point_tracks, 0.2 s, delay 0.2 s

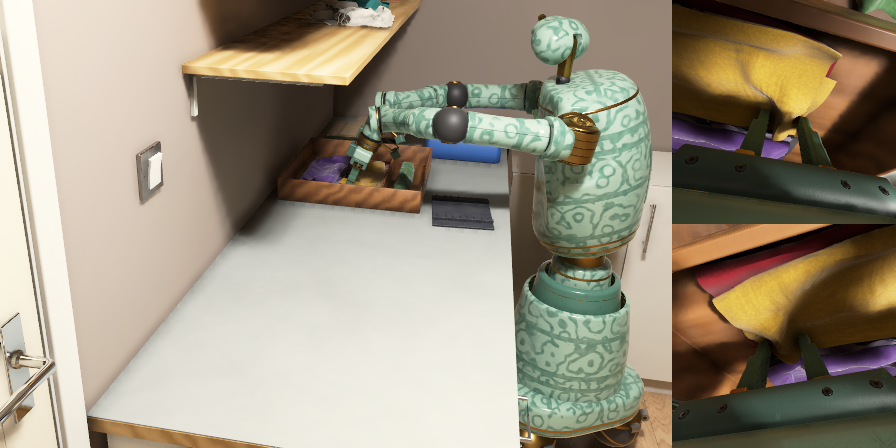R 74 -188 2258, -38 82 43, -20 38 -90, 36. L 40 -119 2094, -39 82 42, -19 37 -91, 36. Base. Camera 740, 3 -92 -39
0: (374.2, 129.1, 2.206)
1: (360.4, 160.0, 2.283)
2: (357.2, 165.6, 2.233)
10: (365.7, 146.0, 2.044)
11: (347.2, 185.1, 2.068)
12: (350.5, 178.9, 2.119)
base: (0.000, 0.000, 0.000)

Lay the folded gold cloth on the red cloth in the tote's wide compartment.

0: (375.6, 126.4, 2.235)
1: (361.8, 157.0, 2.312)
2: (358.8, 162.5, 2.261)
10: (364.1, 149.3, 2.016)
11: (345.4, 188.8, 2.041)
12: (348.8, 182.5, 2.092)
